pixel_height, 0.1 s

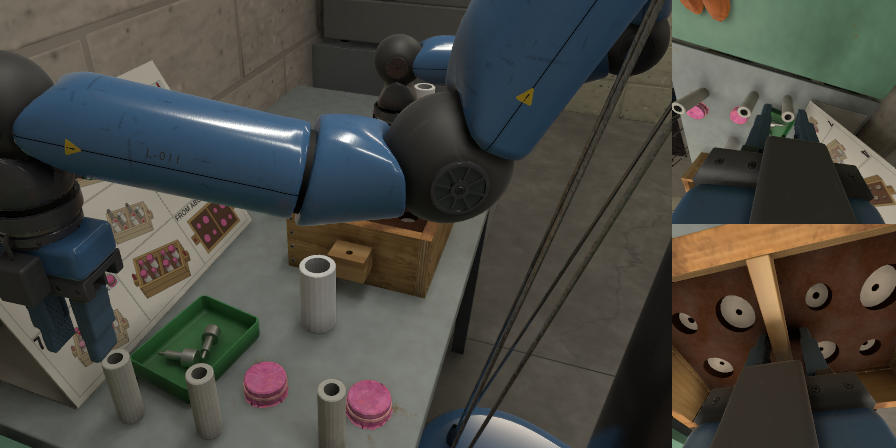R 95 490 848, 0 100 0, 37 0 93, 44. L -233 373 373, 0 100 0, -96 0 27, 35. Base. Camera 555, 0 55 83, 100 0 0

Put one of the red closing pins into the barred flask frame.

R390186069 L079337183 B500500500
